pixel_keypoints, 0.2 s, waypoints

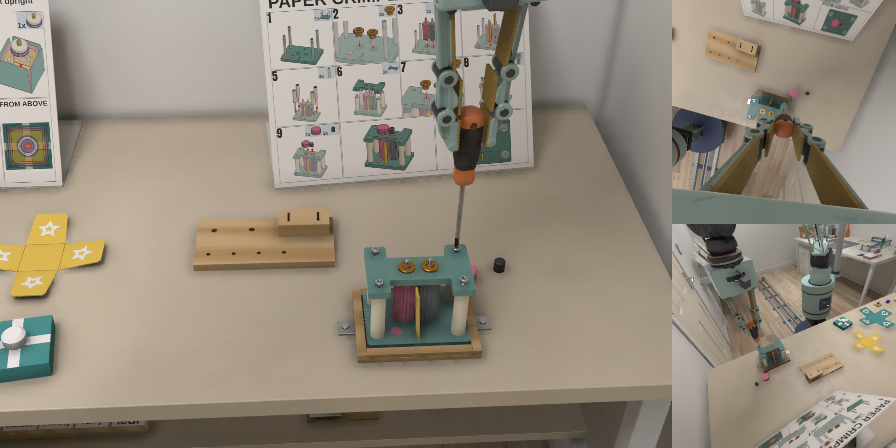R 153 -114 1046, 1 78 63, 98 -13 15, 31. Base. Camera 869, 0 -77 -63

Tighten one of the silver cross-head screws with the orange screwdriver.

R643211501622363494644341509 B500500500
